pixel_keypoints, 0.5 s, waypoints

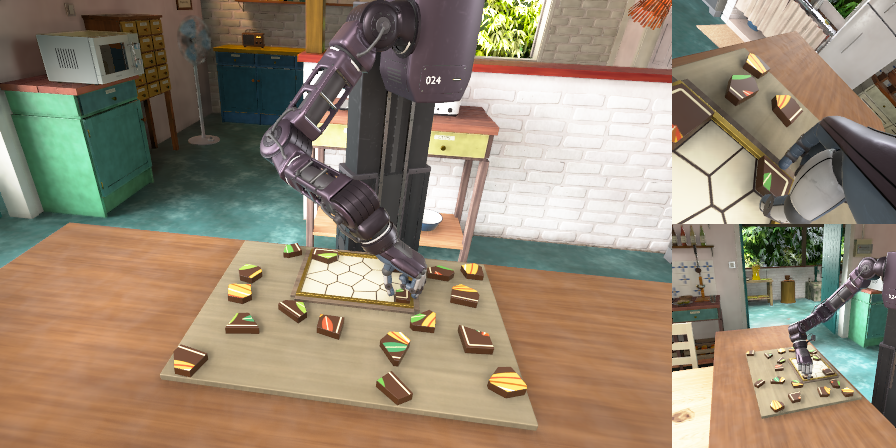R 124 125 749, -3 88 48, 99 8 -9, 18, tips 12 18 104, 12 61 105, 6 37 62, -8 34 55, -18 33 49. Base. Camera 497, 4 -88 -48

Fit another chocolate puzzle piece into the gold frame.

R568499472546585475575589473t500491500i500509500m500500500r500500501l500500501
